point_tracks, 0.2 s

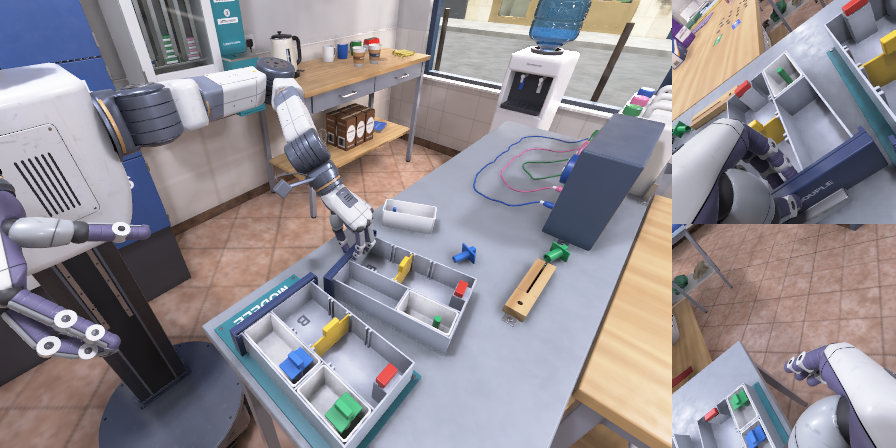R -217 60 332, 79 28 54, 3 86 -50, 96, tips 15 -12 123, 21 106 124, 4 106 125, -13 107 122, -28 104 102. L 30 55 697, 4 80 60, -82 -31 47, 11, tips 14 -37 125, 22 -63 126, 3 -62 126, -10 -40 66, -22 -39 60. Base. Camera 1424, -1 -78 -62
0: (-46.2, 254.4, 0.268)
1: (137.2, 231.7, 0.361)
2: (103.1, 341.5, 0.303)
3: (0.015, -0.012, 0.123)
4: (0.021, 0.106, 0.124)
5: (0.004, 0.106, 0.125)
6: (-0.013, 0.107, 0.122)
7: (-0.028, 0.104, 0.102)
10: (348.2, 201.6, 0.625)
11: (343.1, 246.2, 0.705)
12: (355.4, 251.3, 0.690)
13: (0.014, -0.037, 0.125)
14: (0.022, -0.063, 0.126)
15: (0.003, -0.062, 0.126)
16: (-0.010, -0.040, 0.066)
17: (-0.022, -0.039, 0.060)
base: (0.000, 0.000, 0.000)

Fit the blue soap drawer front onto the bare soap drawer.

0: (-45.6, 254.0, 0.268)
1: (137.6, 231.4, 0.361)
2: (103.5, 341.2, 0.303)
10: (349.4, 201.1, 0.628)
11: (346.3, 246.4, 0.705)
12: (354.2, 249.7, 0.696)
13: (0.014, -0.048, 0.121)
14: (0.021, -0.059, 0.125)
15: (0.004, -0.056, 0.124)
17: (-0.021, -0.039, 0.060)
